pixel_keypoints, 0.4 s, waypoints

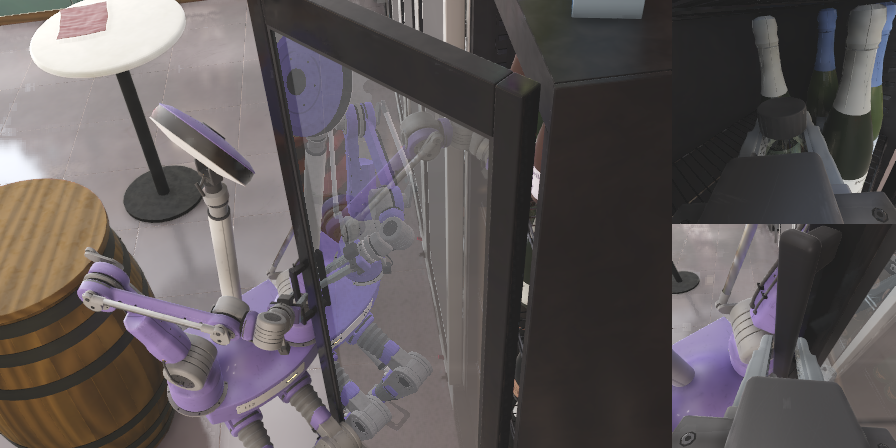R -97 187 2014, 23 -24 94, 97 7 -22, 25. L 454 -77 1681, 68 58 -44, -73 53 -43, 32. Camera 2464, -11 -72 -69

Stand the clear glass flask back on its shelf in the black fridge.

R448632500457607498466608501 L680407508724451516728444508
